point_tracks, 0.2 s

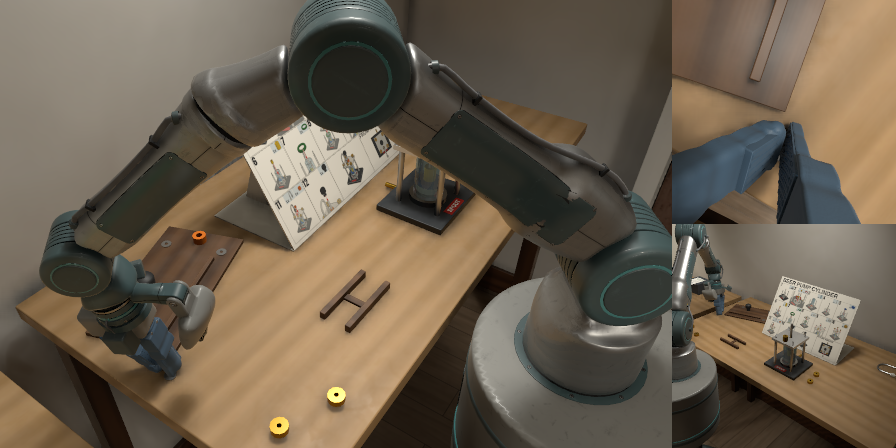R -241 200 842, 20 67 71, 96 -1 -26, 2. Base. Camera 695, 0 -78 -62
0: (130.1, 315.4, 0.756)
1: (160.9, 361.5, 0.845)
2: (174.5, 362.4, 0.839)
base: (0.000, 0.000, 0.000)

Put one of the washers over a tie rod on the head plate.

0: (121.6, 330.1, 0.739)
1: (152.7, 375.7, 0.828)
2: (169.0, 376.8, 0.822)
